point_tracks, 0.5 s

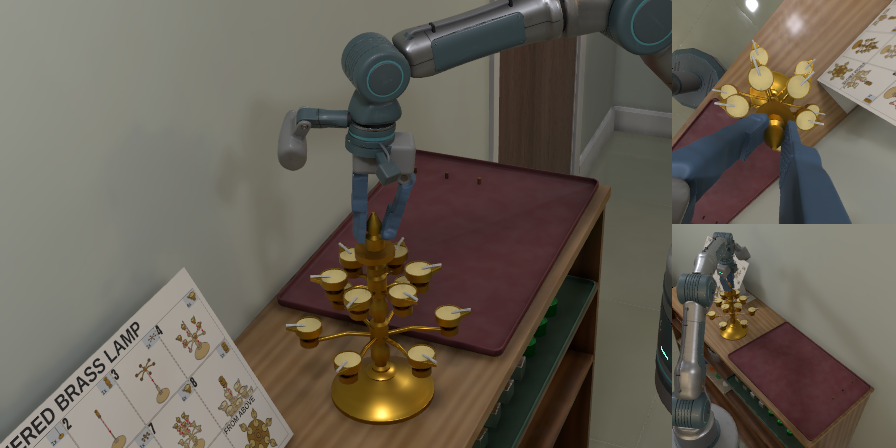R 42 10 1582, -4 86 51, -100 -3 -3, 21. Base. Camera 1961, -6 -86 -51
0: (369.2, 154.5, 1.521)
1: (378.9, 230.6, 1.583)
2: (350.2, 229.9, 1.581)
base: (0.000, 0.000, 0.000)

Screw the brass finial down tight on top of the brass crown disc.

0: (369.0, 154.5, 1.522)
1: (372.5, 229.9, 1.584)
2: (363.5, 223.5, 1.598)
